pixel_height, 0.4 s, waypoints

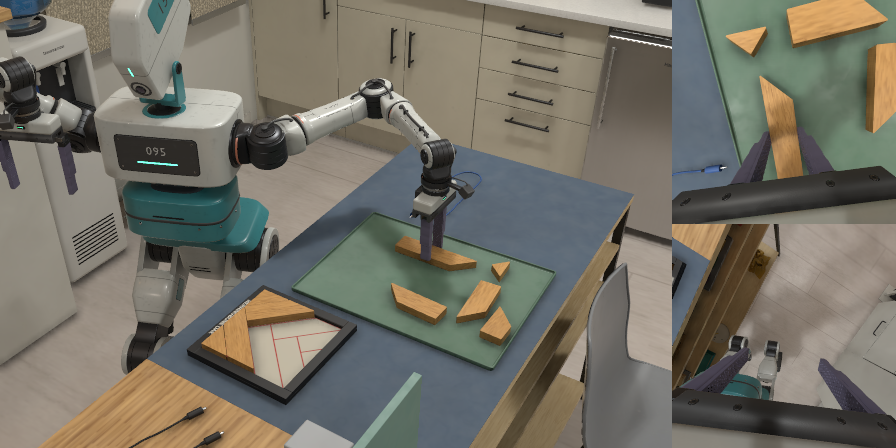R -655 866 1468, 0 100 0, -98 0 19, 128. L 217 1087 1520, 0 100 0, -56 0 -83, 48. Base. Camera 1120, -1 55 83, 100 1 0

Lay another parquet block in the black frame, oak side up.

R042184254 L428236072500500501490 B500500500
